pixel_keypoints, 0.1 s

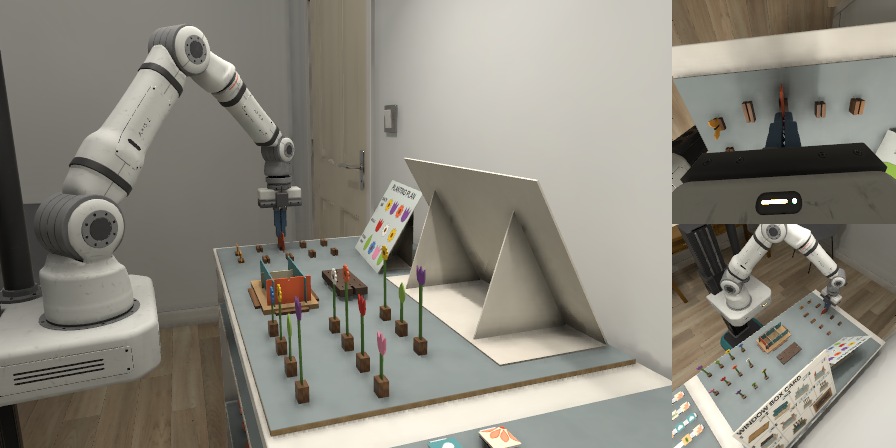R -150 22 1350, 1 98 21, 96 -7 29, 2. Camera 359, -1 -98 -21

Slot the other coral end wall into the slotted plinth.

R443444500441509501447509499
